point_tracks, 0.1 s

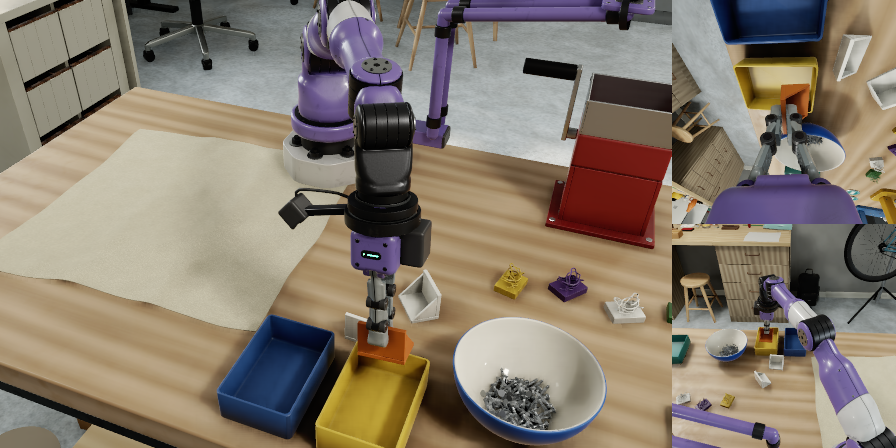R 45 104 644, 2 91 42, 37 -40 84, 4. Camera 567, 0 -81 -59
0: (381.5, 217.8, 0.593)
1: (376.1, 333.9, 0.634)
2: (383.5, 321.1, 0.654)

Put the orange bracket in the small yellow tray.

0: (383.2, 223.9, 0.589)
1: (379.2, 340.2, 0.630)
2: (385.6, 329.3, 0.647)
